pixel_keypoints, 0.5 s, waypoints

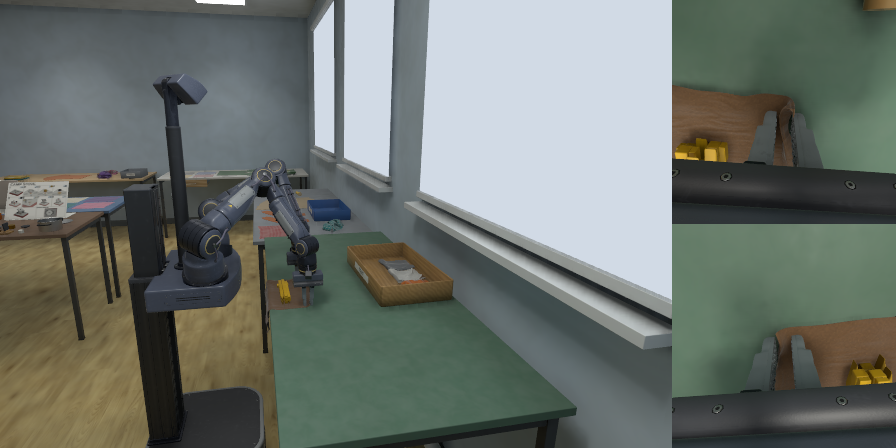R -107 298 1552, 0 97 25, -98 5 -19, 14. L -157 239 1779, 0 97 25, 98 -5 19, 14. Base. Camera 688, 0 -97 -25

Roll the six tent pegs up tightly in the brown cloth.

R469572500473615499467616500 L462542500464580499460580500 B500500500
